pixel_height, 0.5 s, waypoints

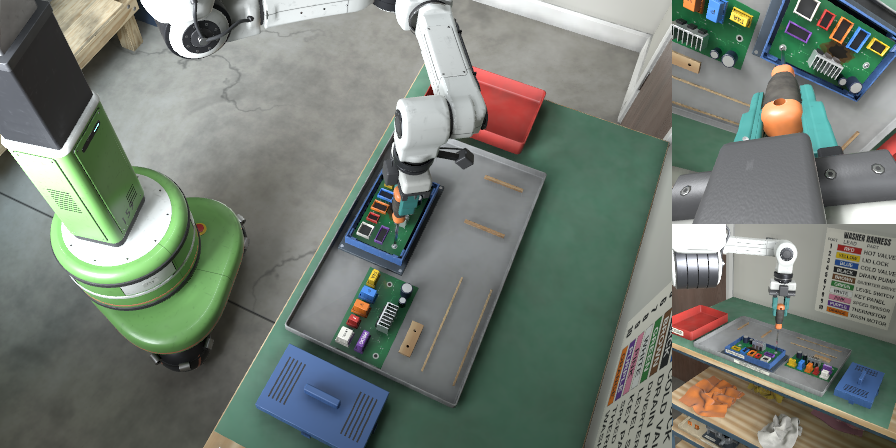R 121 981 628, -2 100 0, -17 0 98, 31. Base. Camera 1187, -1 86 51, 100 1 0

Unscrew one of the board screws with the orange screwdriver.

R403201207499599500469 B500500500
